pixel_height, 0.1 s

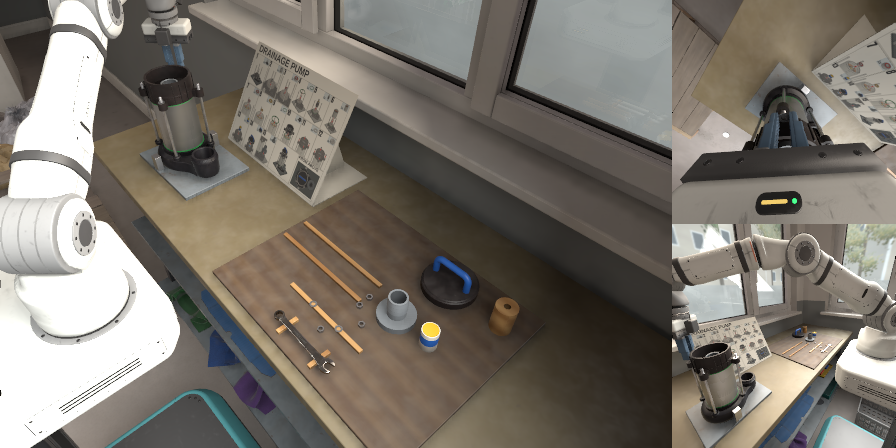R -429 559 1218, 0 100 1, 100 0 -6, 14. Base. Camera 809, 0 68 73, 100 1 0

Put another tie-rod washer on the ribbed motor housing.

R177069241500500500498 B500500500
